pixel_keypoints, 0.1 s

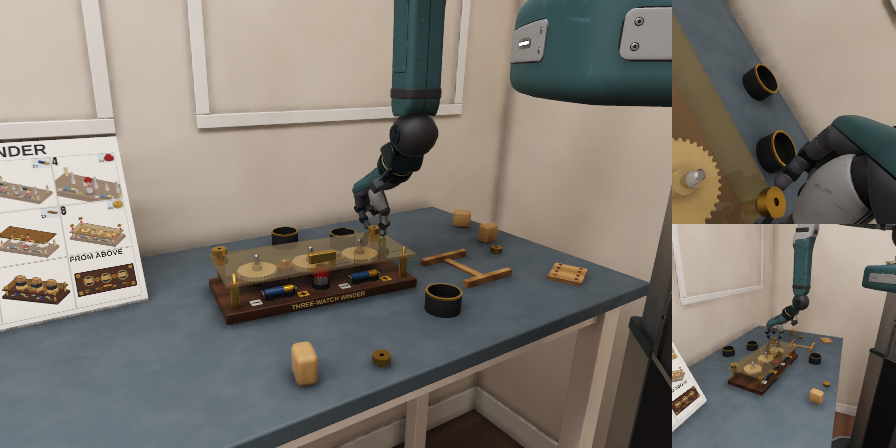R 77 4 973, 14 87 47, -61 -30 73, 17, tips 16 24 125, 16 69 126, 6 43 74. Base. Camera 385, 1 -95 -31

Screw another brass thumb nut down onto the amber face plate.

R527424491544507500529497501t500499499i500500500m500500500 B500500500
